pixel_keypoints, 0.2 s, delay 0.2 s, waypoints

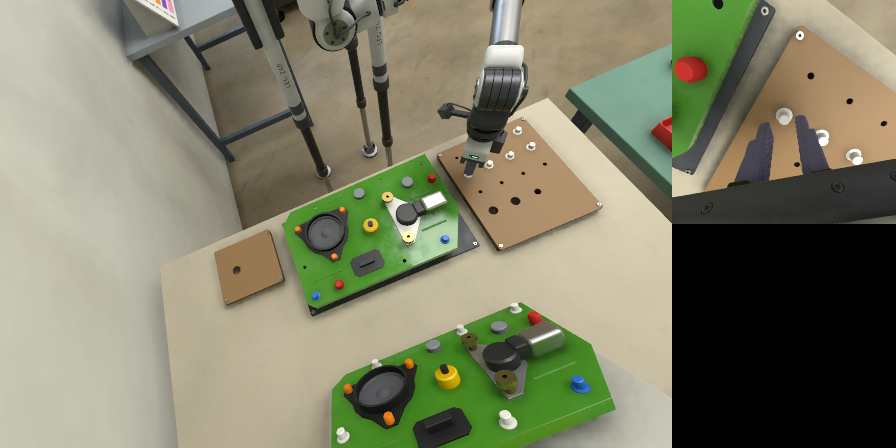R 318 -140 726, 19 39 90, 41 -86 29, 25. Base. Camera 705, -20 -39 -90

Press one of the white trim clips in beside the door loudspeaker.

R644361507631422506636400506
